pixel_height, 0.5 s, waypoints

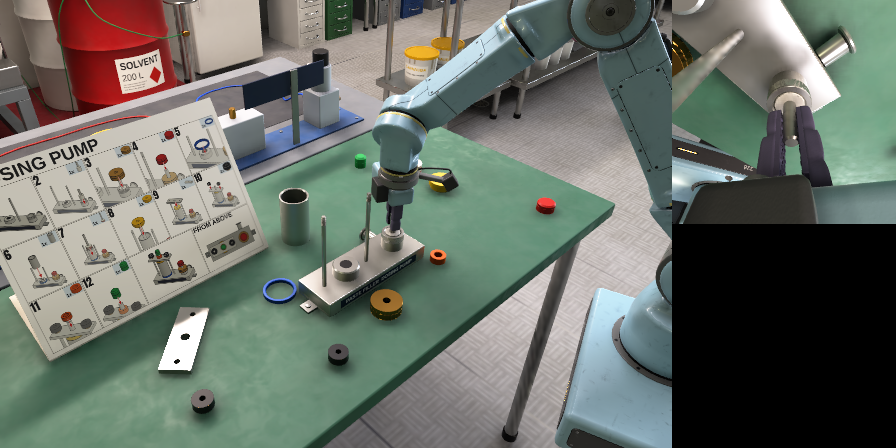R 108 605 826, 0 100 0, -27 0 96, 10. Base. Camera 693, 0 59 80, 100 0 0

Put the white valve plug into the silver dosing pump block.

R393221087499500500515 B500500500
